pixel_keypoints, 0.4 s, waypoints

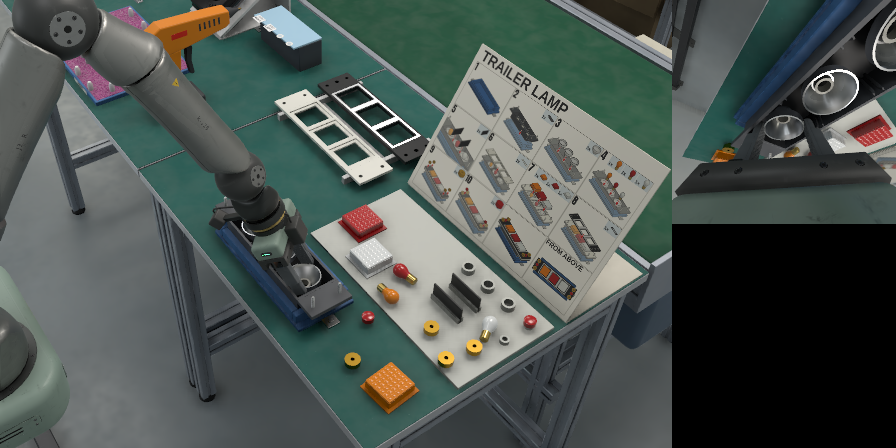R -57 82 1393, 39 70 60, 16 -70 70, 56. Base. Camera 1089, 1 -71 -70

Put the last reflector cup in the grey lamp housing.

R434498501460603497470543504 B500500500
